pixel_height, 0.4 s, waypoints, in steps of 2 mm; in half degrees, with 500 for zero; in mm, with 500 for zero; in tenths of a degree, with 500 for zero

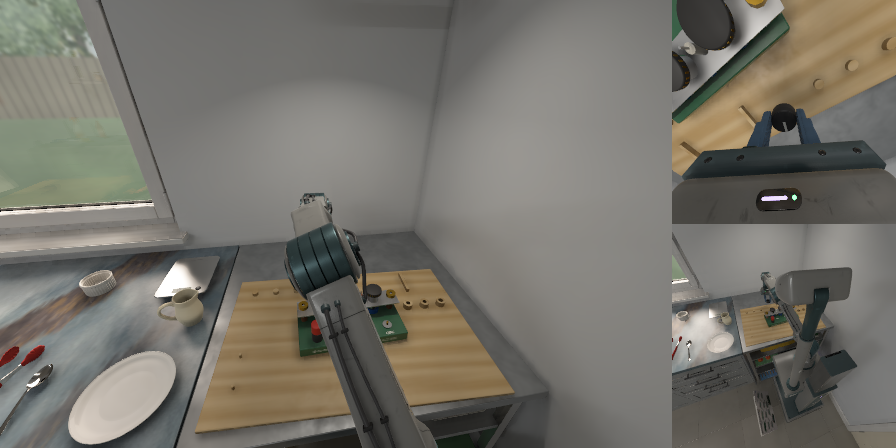R -60 519 651, 0 100 1, -94 0 34, 35. Base. Camera 1539, 0 48 88, 100 0 0

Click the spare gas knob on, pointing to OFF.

R336267530500600500465 B500500500
